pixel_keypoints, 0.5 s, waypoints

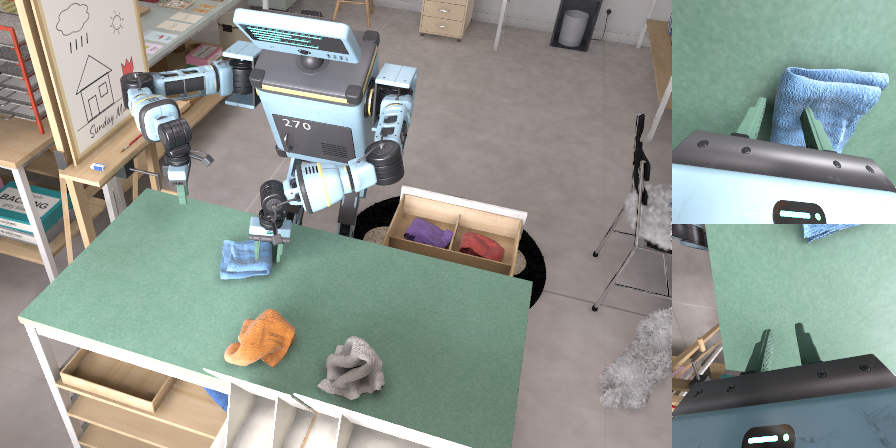R -437 -81 1798, -4 77 63, 7 63 -77, 31. L -193 91 1772, -14 78 62, -99 -9 -10, 49. Base. Camera 2019, 4 -78 -63

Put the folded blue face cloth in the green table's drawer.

R343405500 L435498502419546501444549501
